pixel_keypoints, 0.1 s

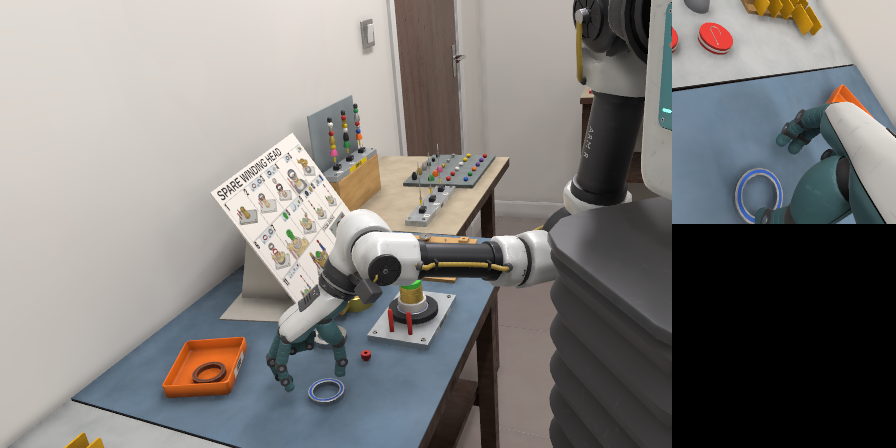R -34 225 872, 13 92 38, -98 18 -10, 62, tips 14 8 125, 24 85 126, 6 85 126, -10 40 66, -21 39 59. Base. Camera 567, -13 -92 -37

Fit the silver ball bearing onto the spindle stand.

R467620501506714501450732498t500500500i500500500m500500500r500500500l500500499 B500500500
